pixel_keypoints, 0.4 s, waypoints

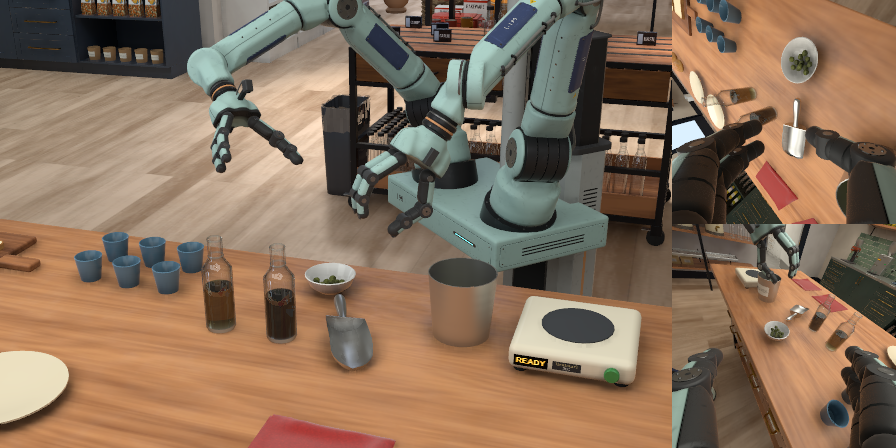R -160 -138 1897, 44 76 -48, -79 7 -61, 152, tips 0 -92 176, 15 90 178, -15 90 178. L 79 -15 1633, -55 83 11, 79 46 41, 54, tips 0 39 177, 15 -38 178, -15 -38 178. Camera 804, -2 -92 -38

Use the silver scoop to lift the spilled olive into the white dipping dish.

done
